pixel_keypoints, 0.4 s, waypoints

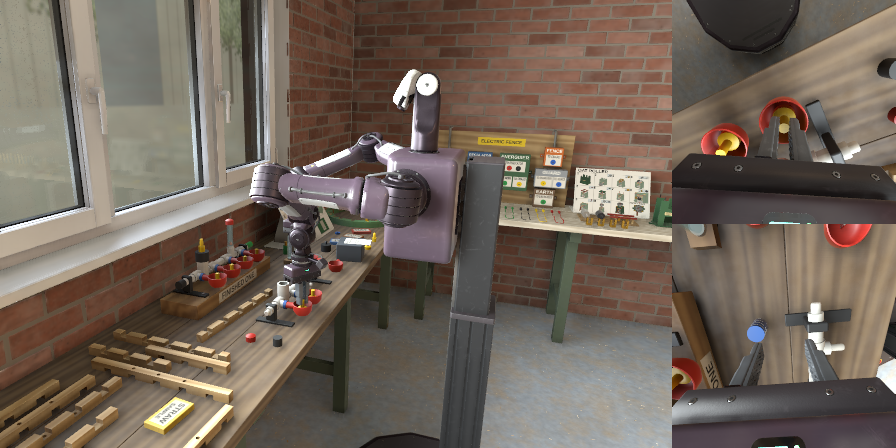R -139 103 1777, -2 96 27, 95 10 -30, 50. L -105 238 1466, -2 96 26, -75 16 -64, 11. Base. Camera 692, 2 -96 -27

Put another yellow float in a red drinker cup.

R463493500454537500471540500 L466559500464614502469611498 B500501500
